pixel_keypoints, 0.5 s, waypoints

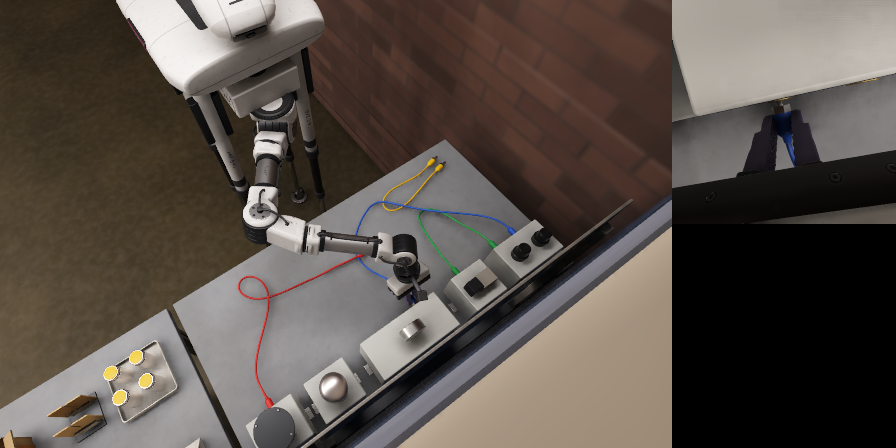R 219 214 1140, 23 67 71, -83 52 -22, 17. Base. Camera 1177, -5 -46 -89

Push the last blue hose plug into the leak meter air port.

R571576500578610497573615501 B500500500
